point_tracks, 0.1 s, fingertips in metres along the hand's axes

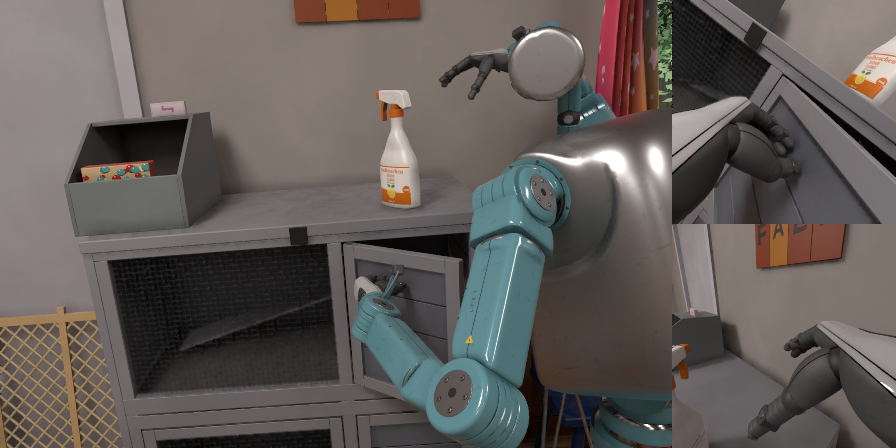R 298 -334 1285, -69 71 11, -40 -51 76, 96, tips 15 -12 123, 21 106 124, 4 106 125. L 121 125 1095, 67 -5 74, 74 14 -66, 16, tips 15 -31 125, 21 -62 126, 4 -62 125. Camera 1218, -8 -96 -25
0: (492.6, 49.4, 1.271)
1: (471.1, 93.9, 1.241)
2: (443.7, 79.1, 1.329)
3 thumb: (0.015, -0.012, 0.123)
4 index: (0.021, 0.106, 0.124)
5 middle: (0.004, 0.106, 0.125)
10: (356.2, 291.6, 1.006)
11: (400.1, 284.7, 1.083)
12: (386.2, 281.0, 1.106)
13 thumb: (0.015, -0.031, 0.125)
14 index: (0.021, -0.062, 0.126)
15 middle: (0.004, -0.062, 0.125)

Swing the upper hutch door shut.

0: (492.5, 49.6, 1.272)
1: (471.0, 94.0, 1.241)
2: (443.6, 79.2, 1.330)
10: (374.8, 288.6, 1.030)
11: (410.0, 279.1, 1.120)
12: (395.1, 274.6, 1.139)
13 thumb: (0.015, -0.031, 0.124)
